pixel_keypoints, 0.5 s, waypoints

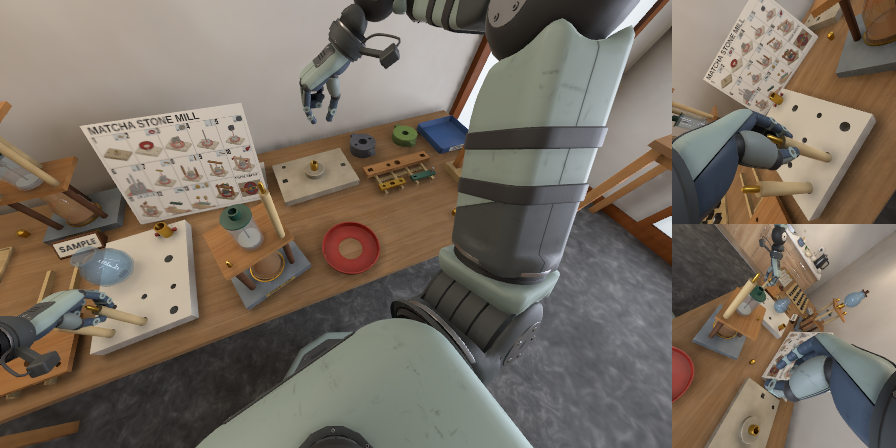R -30 -217 456, 0 54 84, -96 22 -14, 10, tips 13 23 105, 13 55 105, 5 36 62, -8 34 55. L -472 183 449, 0 54 84, 13 83 -54, 11, tips 14 -34 104, 17 -60 106, 3 -56 106, -8 -34 56. Base. Head -32 57. Camera 628, 0 -54 -84

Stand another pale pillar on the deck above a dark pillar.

R481234500490338499479341501t501500500i500499500m500500500r500500499 L161587365243627403249610393t499491497i500504499m501504499r500500500 B500500500 E501500
